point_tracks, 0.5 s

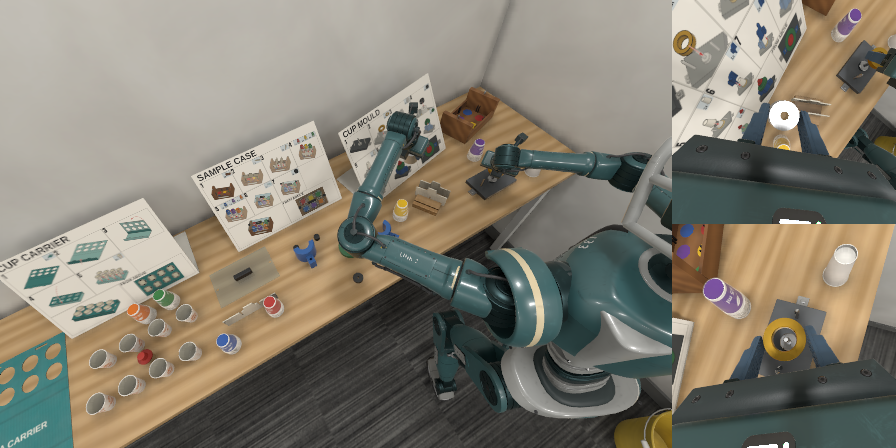R 563 -195 1060, 38 -3 93, 85 40 -33, 57. L 234 -222 949, 34 10 94, 83 44 -35, 40. Base. Camera 936, -8 -51 -85
0: (501.1, 161.5, 0.949)
1: (485.3, 163.3, 1.073)
2: (508.2, 170.9, 1.047)
10: (405.4, 137.9, 0.837)
11: (418.8, 155.4, 0.939)
12: (401.3, 148.5, 0.960)
base: (0.000, 0.000, 0.000)

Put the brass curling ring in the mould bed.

0: (496.3, 170.9, 0.985)
1: (482.9, 172.0, 1.108)
2: (502.1, 178.6, 1.085)
10: (405.4, 137.9, 0.837)
11: (413.0, 153.0, 0.945)
12: (407.0, 150.6, 0.952)
